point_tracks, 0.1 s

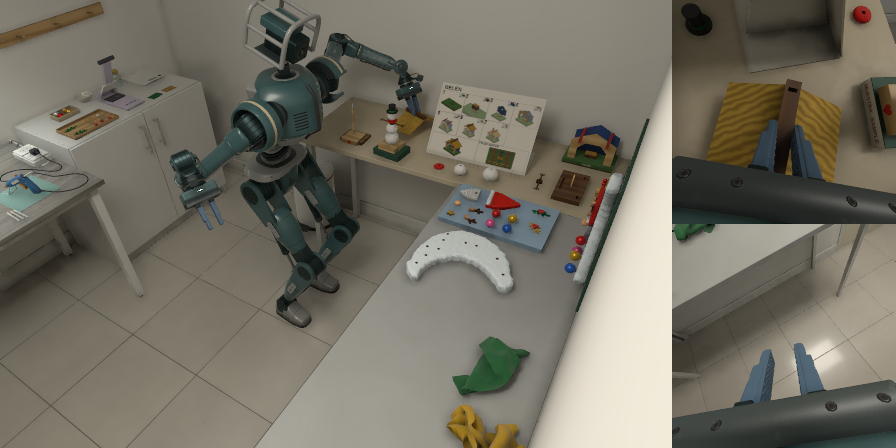R -367 -2 1482, 45 89 5, -80 43 -43, 25. L 364 -514 2238, 36 91 19, -82 40 -40, 17. Base. Camera 1148, -6 -77 -64
0: (195.6, 187.0, 1.477)
1: (220.7, 219.3, 1.492)
2: (207.2, 225.7, 1.473)
10: (406.1, 85.3, 2.214)
11: (411.6, 112.0, 2.230)
12: (417.8, 109.4, 2.245)
base: (0.000, 0.000, 0.000)

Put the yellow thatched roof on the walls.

0: (195.5, 187.0, 1.477)
1: (220.6, 219.3, 1.492)
2: (207.2, 225.6, 1.473)
10: (405.8, 76.1, 2.185)
11: (413.6, 102.4, 2.205)
12: (416.8, 101.0, 2.213)
